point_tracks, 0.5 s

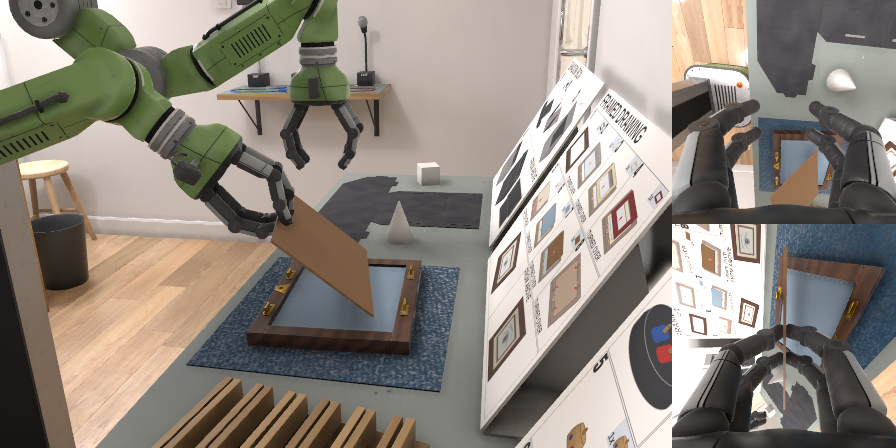R -68 -10 791, 78 59 22, -63 74 24, 0, tips 19 -5 145, 18 7 146, -18 6 146, -18 -6 145. L -21 -108 1038, 4 94 33, 98 2 -19, 54, tips 18 35 146, 18 -35 147, -18 -35 146, -18 35 146. Base. Camera 383, -4 -94 -33
0: (201.8, 155.8, 0.765)
1: (285.4, 208.8, 0.789)
2: (275.7, 220.6, 0.793)
3: (0.019, -0.005, 0.145)
4: (0.018, 0.007, 0.146)
5: (-0.018, 0.006, 0.146)
6: (-0.018, -0.006, 0.145)
10: (318.6, 82.9, 0.998)
11: (344.5, 157.2, 1.031)
12: (300.5, 157.2, 1.044)
13: (0.018, 0.035, 0.146)
14: (0.018, -0.035, 0.147)
15: (-0.018, -0.035, 0.146)
16: (-0.018, 0.035, 0.146)
base: (0.000, 0.000, 0.000)

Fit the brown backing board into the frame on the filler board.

0: (200.1, 159.1, 0.768)
1: (284.6, 209.5, 0.793)
2: (275.2, 221.5, 0.798)
3: (0.019, 0.025, 0.125)
4: (0.018, -0.034, 0.113)
5: (-0.018, -0.035, 0.113)
6: (-0.018, 0.033, 0.115)
10: (318.6, 82.9, 0.998)
11: (344.5, 157.1, 1.030)
12: (300.5, 157.2, 1.044)
13: (0.019, 0.036, 0.147)
14: (0.018, -0.035, 0.146)
